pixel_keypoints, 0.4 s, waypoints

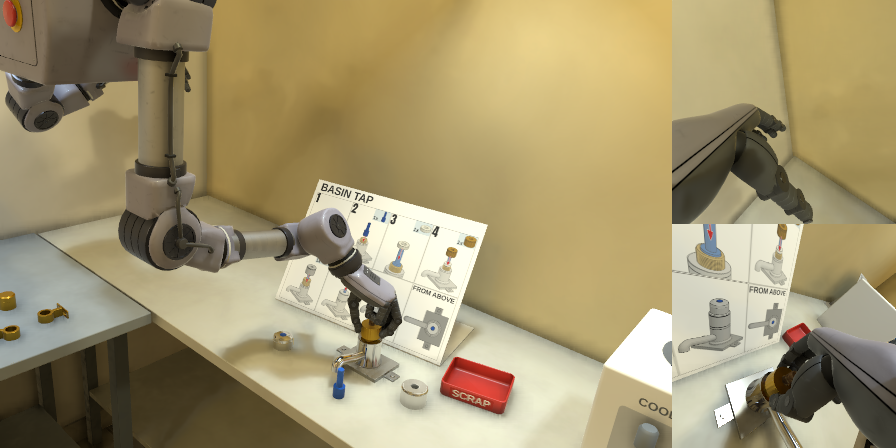R 68 201 1141, -8 93 35, 99 11 -4, 31, tips 14 24 124, 23 71 125, 5 70 125, -12 42 56, -28 39 51. L -409 -385 1599, 36 76 53, 29 45 -84, 96, tips 15 12 123, 26 -105 124, 5 -106 125, -16 -106 122, -40 -102 103. Base. Camera 671, 8 -93 -36

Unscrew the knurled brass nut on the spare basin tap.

R540569500528657488540648513t504536485i498480494m500482493r500500500l500499501 L327226500351295500348279500 B500500500
